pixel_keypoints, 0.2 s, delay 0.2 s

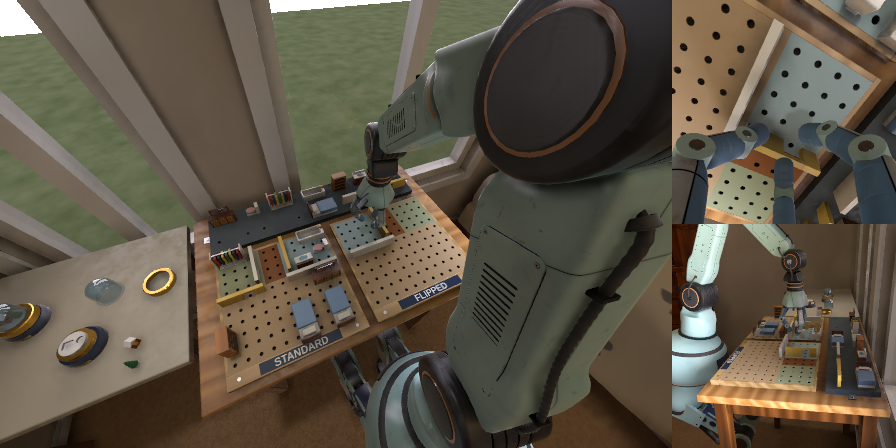R 100 -16 653, 0 61 80, -36 -74 56, 29, tips 0 -23 146, 19 12 146, -19 11 146. Base. Camera 602, 0 -61 -80

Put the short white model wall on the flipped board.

R528402629528457610520439612t500500500i500500500m500500500 B500500500
